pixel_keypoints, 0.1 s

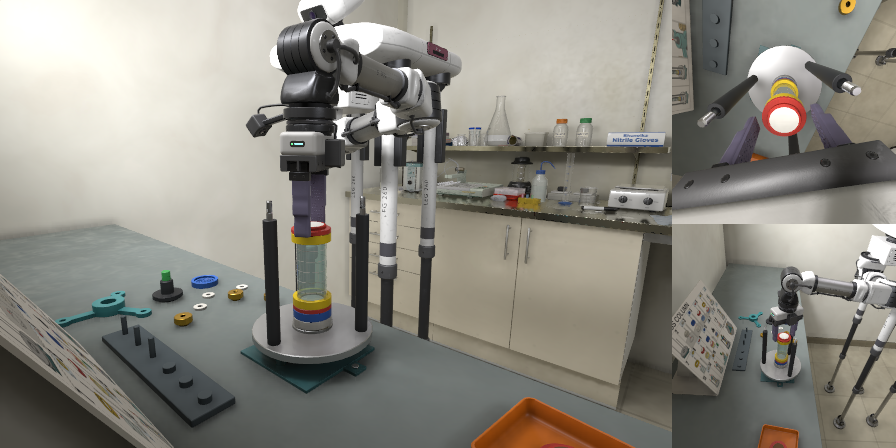R -35 -3 541, -1 98 20, 21 -19 96, 68. Base. Camera 302, 0 -98 -20

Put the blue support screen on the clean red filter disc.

R473357497
